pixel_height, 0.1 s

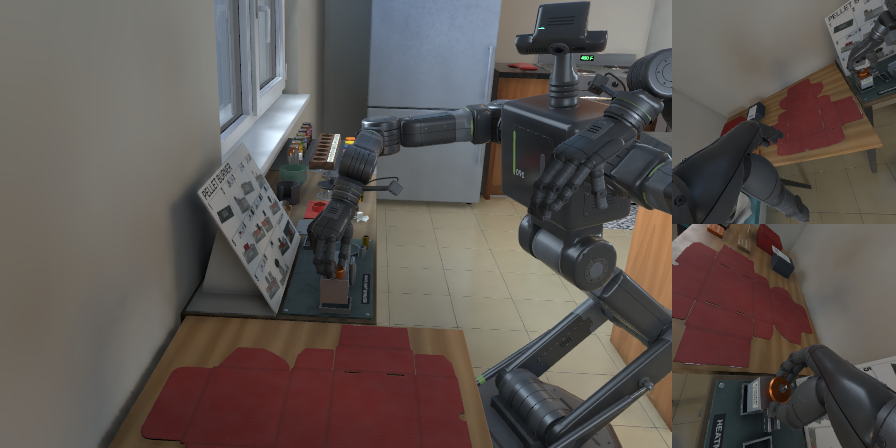R 8 531 1122, 0 100 0, -55 0 -84, 32, tips 15 22 124, 24 69 125, 6 68 125, -10 43 56, -22 42 51. L 364 296 865, 0 100 0, 96 0 28, 96, tips 15 12 123, 21 -106 124, 4 -106 125, -13 -107 122, -28 -104 102. Base. Camera 630, 1 36 93, 100 -2 0

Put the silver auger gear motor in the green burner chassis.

R334268097502502499485t503528491i497483495m500487495r500499500l501499500 L568204334500500500500 B500500500
